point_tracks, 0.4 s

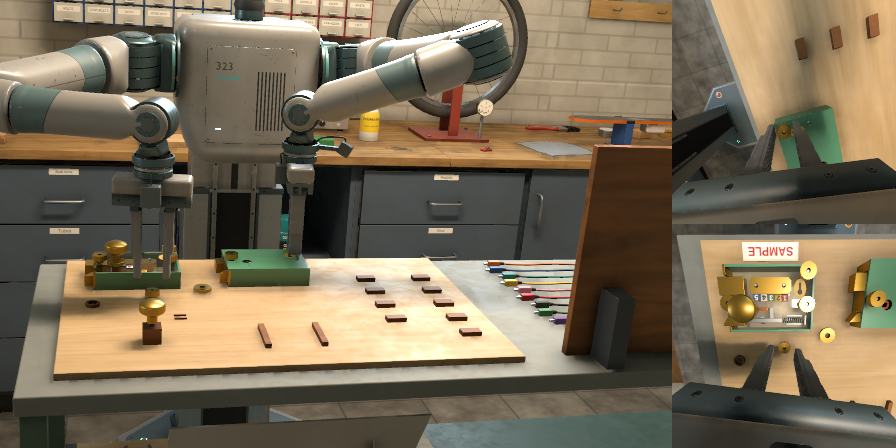R -314 79 1554, -7 96 28, 99 4 10, 37. L -80 40 1749, -8 96 28, 10 29 -95, 32. Base. Camera 1481, 7 -96 -28
0: (152.0, 201.5, 1.520)
1: (134.2, 268.5, 1.551)
2: (168.0, 269.8, 1.556)
10: (297.1, 183.4, 1.715)
11: (294.0, 248.1, 1.724)
12: (292.4, 239.6, 1.773)
base: (0.000, 0.000, 0.000)

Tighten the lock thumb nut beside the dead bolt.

10: (297.0, 183.7, 1.715)
11: (304.2, 247.9, 1.732)
12: (282.1, 240.4, 1.766)
